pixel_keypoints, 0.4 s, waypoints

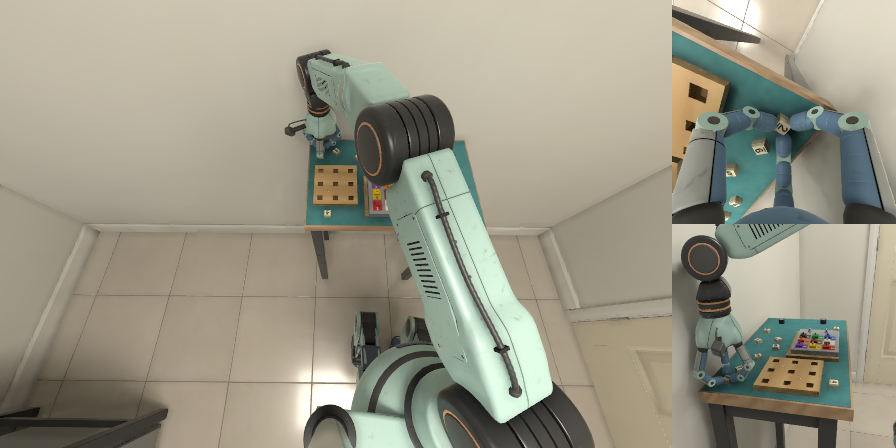R -43 -234 791, 0 42 91, 5 -91 42, 17, tips 0 -17 132, 14 8 133, -14 8 132. Base. Camera 1429, 0 -41 -91

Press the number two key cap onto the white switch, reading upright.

R489331430491385444491377436t500503498i495497496m505498497 B500500500
